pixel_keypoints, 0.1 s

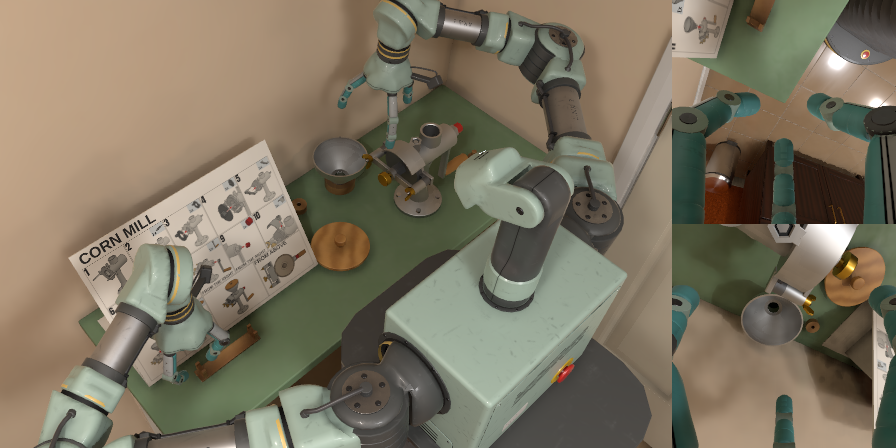R 88 -220 1397, -10 61 79, -74 49 -47, 142, tips 0 -79 147, 68 40 146, -68 40 147. L -232 214 1124, 1 62 78, 98 -14 11, 45, tips 0 30 146, 26 -15 147, -26 -15 147. Base. Camera 1227, 0 -62 -79

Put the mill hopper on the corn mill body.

R542258504562305502505354506t500500500i500500500m500500500 L342640500378692500335702500t500500500i500500500m501500500 B500500500
